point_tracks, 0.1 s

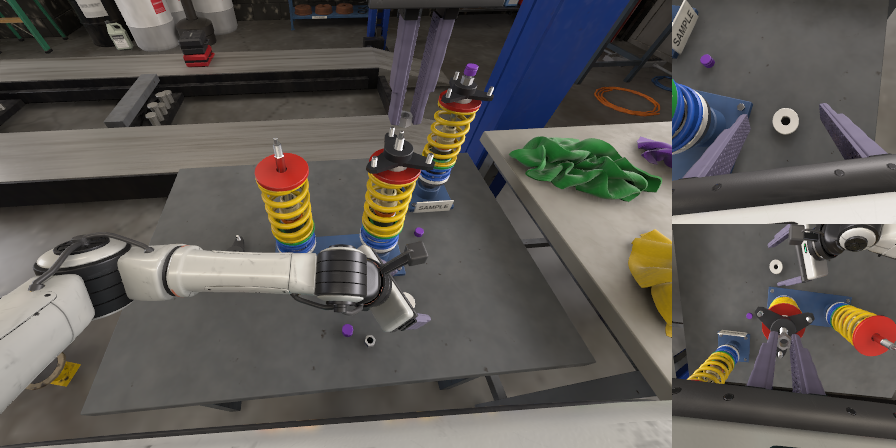R 94 -151 364, 0 61 79, -100 5 -4, 18. L 139 142 537, 51 30 80, 44 71 -55, 100. Base. Head -3 52. Camera 1284, 0 -61 -79
0: (429.6, -1.4, 0.269)
1: (418.8, 111.1, 0.365)
2: (390.8, 112.0, 0.363)
10: (382.3, 287.2, 0.441)
11: (423.4, 321.5, 0.504)
12: (388.4, 269.8, 0.570)
base: (0.000, 0.000, 0.000)
head: (-0.061, 0.909)

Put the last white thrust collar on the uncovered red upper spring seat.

0: (428.2, 4.9, 0.273)
1: (414.7, 114.7, 0.368)
2: (393.5, 115.4, 0.367)
10: (382.8, 289.0, 0.449)
11: (416.8, 313.1, 0.523)
12: (393.8, 279.1, 0.567)
